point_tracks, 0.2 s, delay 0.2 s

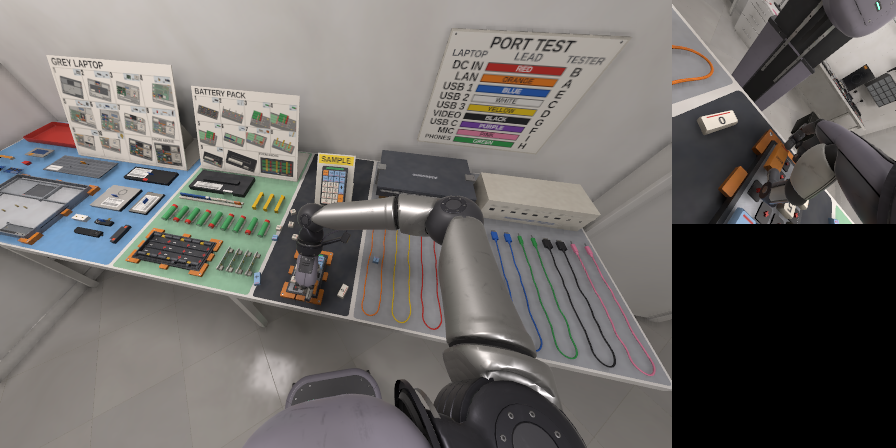R -63 171 606, -1 62 79, -20 77 -60, 20, tips 15 16 91, 14 61 92, 6 37 56, -9 35 50. Base. Head -8 52. Camera 605, 0 -61 -79
0: (307.6, 265.4, 0.512)
1: (313.5, 279.2, 0.619)
2: (309.6, 293.1, 0.594)
3: (0.015, 0.016, 0.091)
4: (0.014, 0.061, 0.092)
5: (0.006, 0.037, 0.056)
6: (-0.009, 0.035, 0.050)
base: (0.000, 0.000, 0.000)
head: (-0.140, 0.909)

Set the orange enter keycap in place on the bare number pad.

0: (306.2, 266.4, 0.504)
1: (313.2, 277.6, 0.614)
2: (309.2, 292.5, 0.591)
3: (0.014, 0.015, 0.091)
4: (0.014, 0.063, 0.092)
5: (0.006, 0.038, 0.056)
